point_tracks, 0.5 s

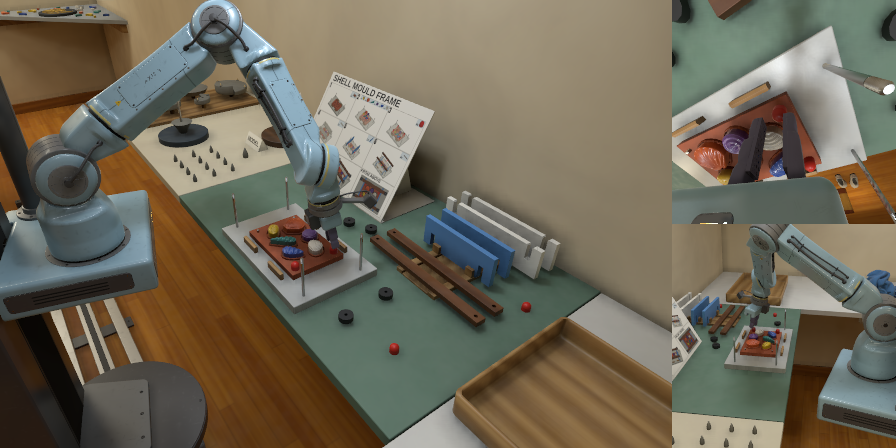R -5 37 1020, 17 78 60, 35 53 -78, 21. Base. Camera 657, 0 -84 -55
0: (322.2, 194.9, 0.947)
1: (329.6, 235.1, 1.036)
2: (336.1, 245.6, 1.004)
base: (0.000, 0.000, 0.000)

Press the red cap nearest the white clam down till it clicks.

0: (332.0, 192.0, 0.964)
1: (330.2, 237.4, 1.038)
2: (333.4, 242.5, 1.023)
